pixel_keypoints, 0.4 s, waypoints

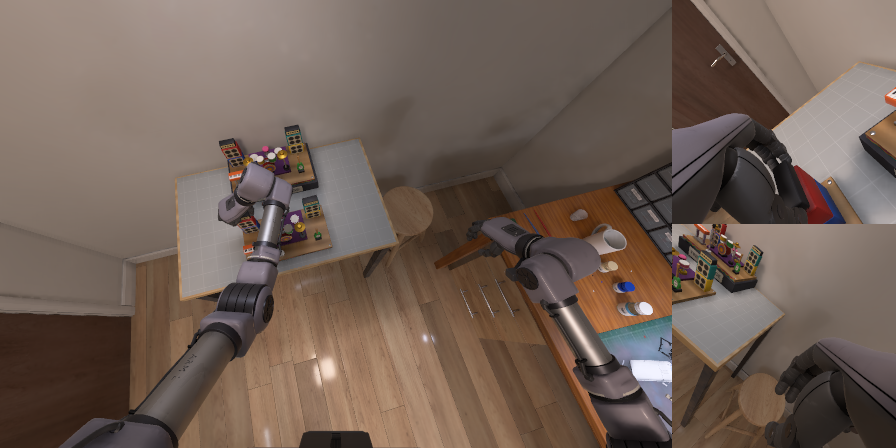R 392 56 704, 0 37 93, -37 -86 34, 30, tips 15 24 124, 22 69 125, 5 69 125, -11 40 66, -27 38 59. L -311 -29 829, 0 37 93, 97 -23 9, 47, tips 15 -15 124, 23 -77 126, 5 -77 125, -12 -42 56, -28 -40 51. Base. Head 0 69. Camera 1707, 0 -36 -93

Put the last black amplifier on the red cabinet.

R666506500643538502635519498t500500500i500500500m500499500r500500500l500500500 L391462508413484506397489508t501486498i499506499m500507498r500500500l500500500 B500500500
